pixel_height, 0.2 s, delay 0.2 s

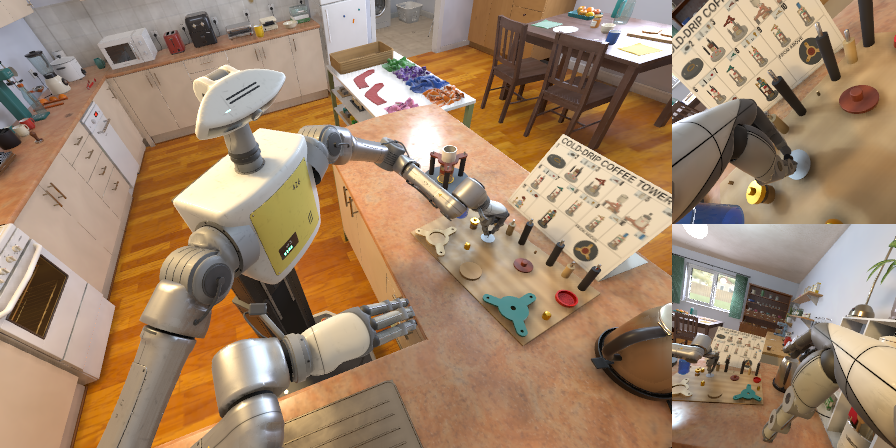R -1 511 258, 44 77 46, 85 -52 5, 104, tips 9 -10 133, 25 112 135, 7 113 135, -11 113 131. L 441 874 755, 0 100 0, -98 0 -22, 1, tips 16 -36 134, 17 -60 136, 7 -47 74, -11 -43 66. Base. Camera 927, -9 71 70, 99 13 0

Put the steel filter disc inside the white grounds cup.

R373320417500500500500t500500500i500500500r500500500 L488211118500498501499t500492498i501507498m500500496r500499497 B500500500
